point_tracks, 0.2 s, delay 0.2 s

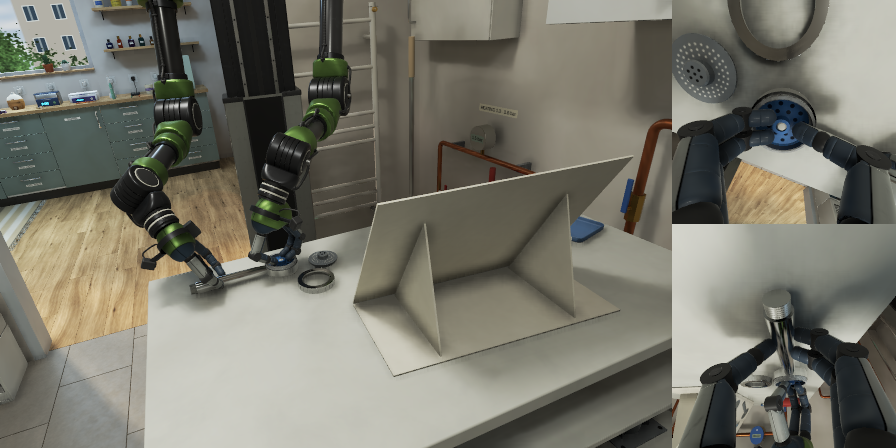R -250 114 873, 51 69 52, -37 -37 85, 15, tips 0 -17 145, 12 17 146, -12 14 145. L -121 83 916, 12 88 45, -71 39 -59, 16, tips 0 17 129, 12 -16 130, -12 -16 131. Base. Camera 480, -8 -90 -43
0: (174.9, 238.9, 0.811)
1: (216.5, 281.5, 0.858)
2: (214.3, 273.4, 0.888)
3: (0.000, -0.017, 0.145)
4: (0.012, 0.017, 0.146)
5: (-0.012, 0.014, 0.145)
10: (269.7, 212.0, 0.861)
11: (273.4, 264.7, 0.905)
12: (286.3, 257.4, 0.926)
13: (0.000, 0.017, 0.129)
14: (0.012, -0.016, 0.130)
15: (-0.012, -0.016, 0.131)
base: (0.000, 0.000, 0.000)

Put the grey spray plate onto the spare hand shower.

0: (175.0, 239.2, 0.811)
1: (216.1, 280.1, 0.864)
2: (214.8, 275.3, 0.882)
3: (0.000, 0.001, 0.137)
4: (0.012, -0.002, 0.137)
5: (-0.012, 0.002, 0.140)
10: (267.9, 201.8, 0.851)
11: (271.7, 255.6, 0.895)
12: (284.9, 248.3, 0.917)
15: (-0.012, -0.017, 0.131)
